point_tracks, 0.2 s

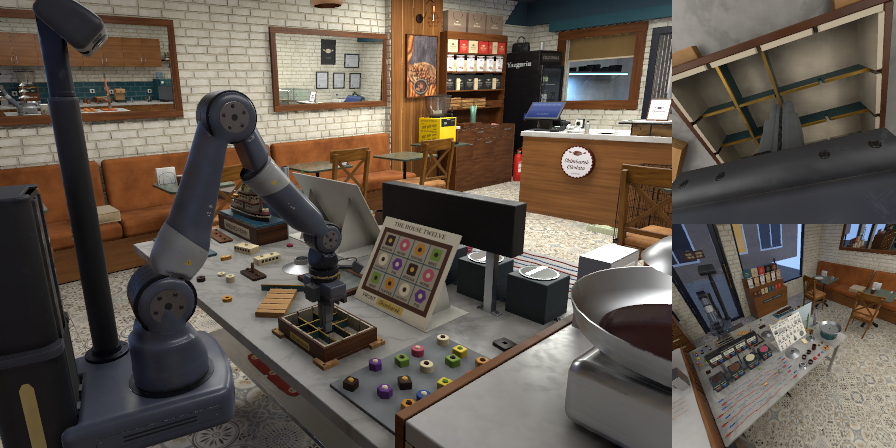R -24 243 1129, 3 97 26, 60 19 -78, 1. Base. Camera 561, -3 -96 -26
0: (323.1, 277.8, 1.098)
1: (322.4, 323.3, 1.138)
2: (327.6, 326.5, 1.121)
base: (0.000, 0.000, 0.000)

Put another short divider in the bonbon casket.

0: (323.2, 278.2, 1.099)
1: (320.1, 322.3, 1.146)
2: (330.1, 328.3, 1.115)
